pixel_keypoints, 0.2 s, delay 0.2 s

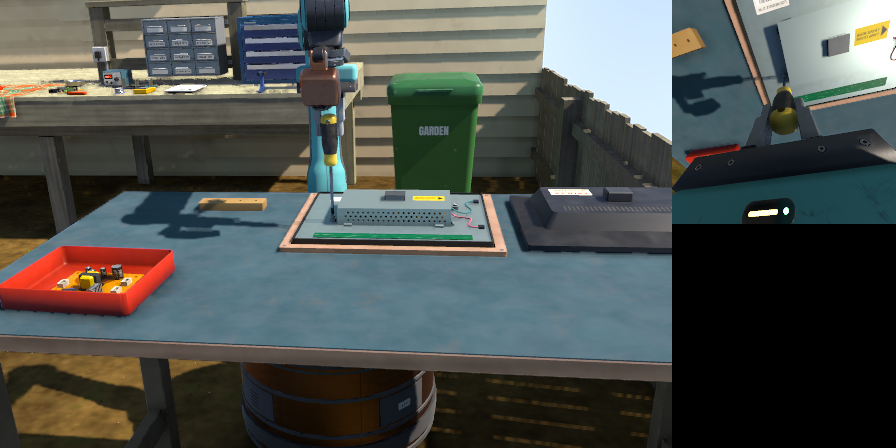R -13 -184 1240, 4 94 33, 99 1 -15, 31. Base. Camera 1296, -4 -94 -33

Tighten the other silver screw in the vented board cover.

R490269502488363497497362506 B500500500
